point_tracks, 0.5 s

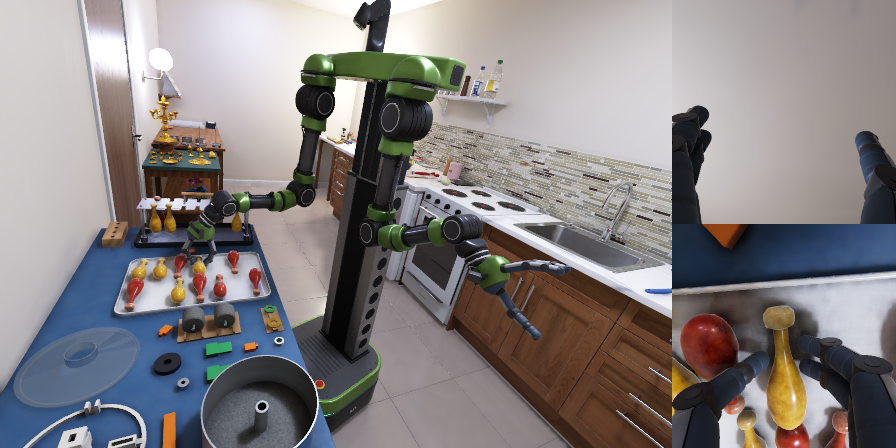R -500 135 1106, -18 95 26, 89 5 45, 26, tips 0 -22 146, 12 21 147, -12 21 147. L 414 154 598, 48 34 -81, -11 94 33, 126, tips 0 75 145, 12 -74 147, -12 -74 147. Base. Camera 652, 15 -91 -39
0: (200.4, 228.9, 1.075)
1: (191.4, 259.9, 1.095)
2: (205.1, 259.8, 1.116)
3: (0.000, -0.022, 0.146)
4: (0.012, 0.021, 0.147)
5: (-0.012, 0.021, 0.147)
10: (489.8, 272.3, 0.695)
11: (532.1, 331.1, 0.622)
12: (557.0, 267.9, 0.574)
13: (0.000, 0.075, 0.145)
14: (0.012, -0.074, 0.147)
15: (-0.012, -0.074, 0.147)
base: (0.000, 0.000, 0.000)

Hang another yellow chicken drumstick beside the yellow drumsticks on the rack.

0: (200.4, 228.9, 1.074)
1: (193.8, 259.9, 1.099)
2: (202.7, 259.8, 1.112)
3: (0.000, -0.015, 0.146)
4: (0.012, 0.010, 0.147)
5: (-0.012, 0.014, 0.147)
10: (489.7, 272.4, 0.695)
11: (532.1, 331.2, 0.621)
12: (556.9, 267.9, 0.574)
